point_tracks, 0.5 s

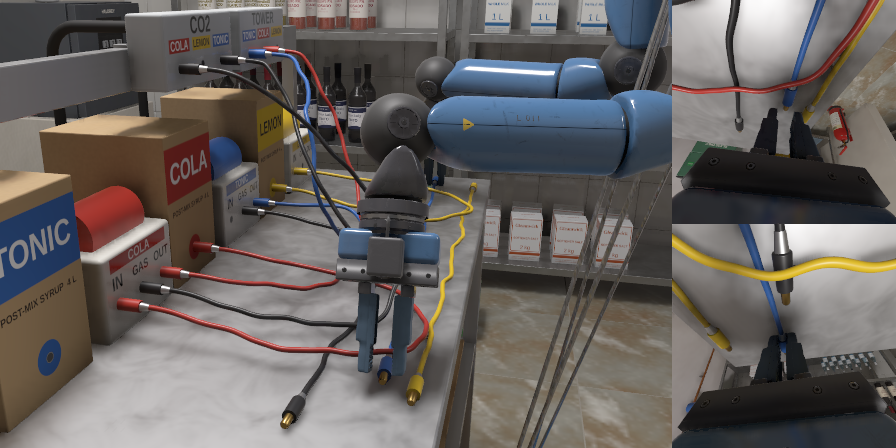R 196 -93 1380, 9 73 68, -98 -6 19, 12. L 44 130 667, -8 99 -11, 98 6 -18, 21. Base. Camera 364, 0 -95 -31
0: (434.9, 125.9, 1.298)
1: (442.7, 176.4, 1.377)
2: (426.1, 175.6, 1.383)
10: (390.2, 234.5, 0.679)
11: (402.9, 361.5, 0.663)
12: (360.2, 357.5, 0.670)
base: (0.000, 0.000, 0.000)

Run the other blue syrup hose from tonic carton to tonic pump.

0: (435.1, 125.9, 1.298)
1: (439.7, 176.2, 1.378)
2: (429.5, 175.7, 1.382)
10: (391.1, 245.9, 0.688)
11: (403.4, 371.5, 0.671)
12: (361.3, 367.4, 0.679)
